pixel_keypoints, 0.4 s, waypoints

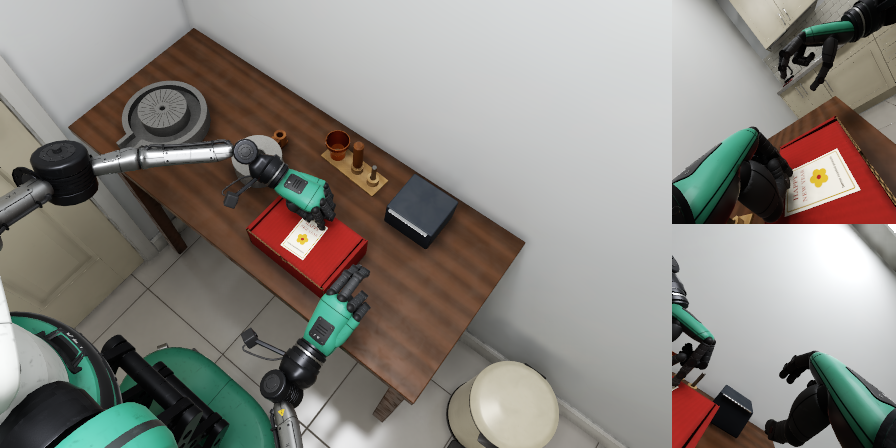R 33 115 936, 54 -39 75, 29 -74 -60, 60, tips 15 9 124, 23 84 125, 6 84 125, -10 40 66, -22 39 59. L -32 3 1083, 36 58 73, -80 -20 56, 0, tips 21 -44 80, 17 -48 125, 6 -43 74, -10 -40 66, -23 -38 59. Base. Camera 1882, 0 -44 -90

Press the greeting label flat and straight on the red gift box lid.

R480643500510612498523571502t500500500i500500500m500500500r500500499l500500500 L454443512475495511482498511t500500500i500501500m500500500r500500500l500500500 B500500500
